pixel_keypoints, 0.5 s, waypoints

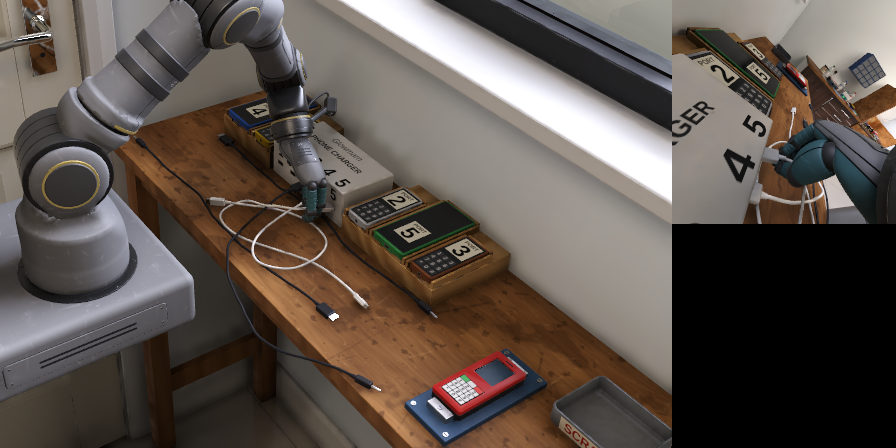R -38 -17 1448, -3 83 56, 34 54 -77, 0, tips 11 40 101, 17 42 104, 3 45 104. Base. Camera 1689, 5 -80 -60

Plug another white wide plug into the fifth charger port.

R478376503475473504479486501t502490504i501506502m500503502 B500500500
